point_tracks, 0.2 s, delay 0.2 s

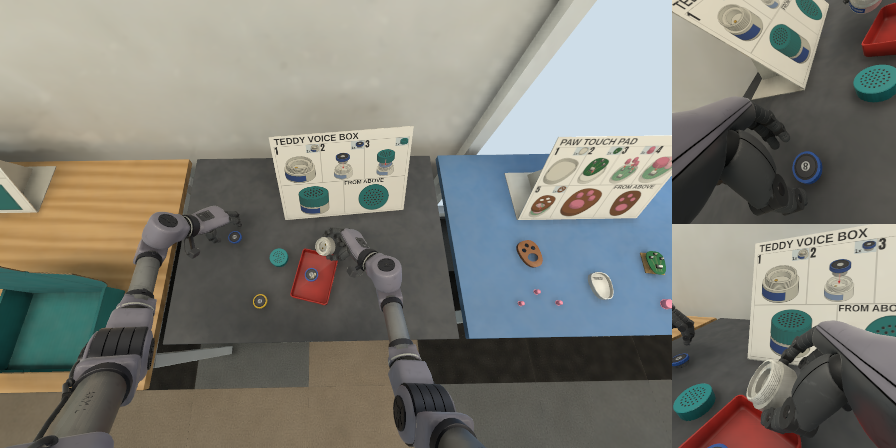R -21 67 886, -69 21 70, -8 -97 22, 33, tips 16 13 124, 23 78 126, 5 45 63, -12 43 56, -28 40 51. L -351 26 921, 0 37 93, -70 67 -26, 60, tips 15 -10 124, 24 -84 126, 5 -84 125, -11 -41 66, -27 -38 59. Base. Camera 933, 0 -36 -93
0: (356.8, 237.8, 0.802)
1: (328.9, 253.2, 0.880)
2: (327.6, 236.2, 0.891)
3: (0.016, 0.013, 0.124)
4: (0.023, 0.078, 0.126)
5: (0.005, 0.045, 0.063)
6: (-0.012, 0.043, 0.056)
7: (-0.028, 0.040, 0.051)
10: (211.5, 216.6, 0.809)
11: (216.6, 239.4, 0.910)
12: (236.3, 222.8, 0.931)
13: (0.015, -0.010, 0.124)
14: (0.024, -0.084, 0.126)
15: (0.005, -0.084, 0.125)
16: (-0.011, -0.041, 0.066)
17: (-0.027, -0.038, 0.059)
base: (0.000, 0.000, 0.000)

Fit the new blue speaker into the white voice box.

0: (356.9, 237.8, 0.802)
1: (328.8, 250.8, 0.881)
2: (327.9, 238.6, 0.890)
3: (0.022, 0.050, 0.114)
4: (0.020, 0.043, 0.114)
6: (-0.012, 0.042, 0.056)
7: (-0.027, 0.040, 0.051)
10: (219.1, 222.3, 0.842)
11: (224.0, 242.9, 0.944)
12: (241.3, 228.3, 0.963)
13: (0.015, -0.012, 0.124)
14: (0.024, -0.083, 0.126)
15: (0.005, -0.082, 0.125)
16: (-0.011, -0.040, 0.066)
17: (-0.027, -0.037, 0.059)
